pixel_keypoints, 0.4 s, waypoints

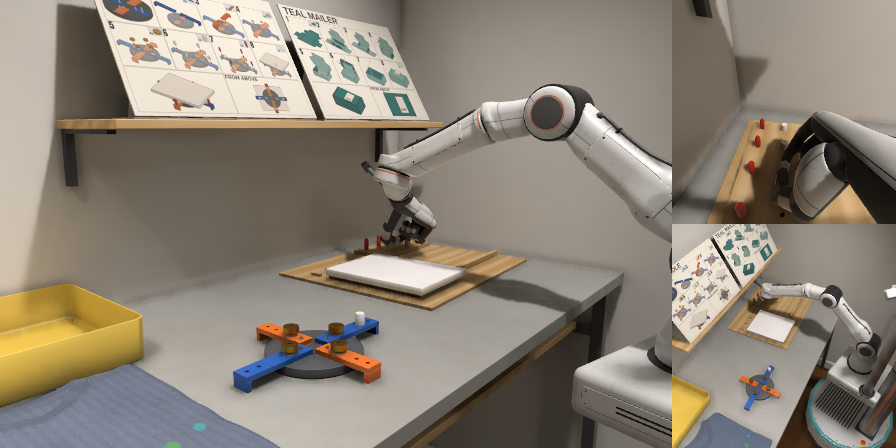R 168 55 1534, -27 80 53, 82 -11 57, 0, tips 25 50 154, 26 81 156, 9 62 90, -14 58 81, -31 58 73. Base. Camera 358, 0 -98 -18

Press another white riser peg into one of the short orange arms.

R572455448555511451558510448t503524487i505477486m500501499r499503498l500500500 B500500500
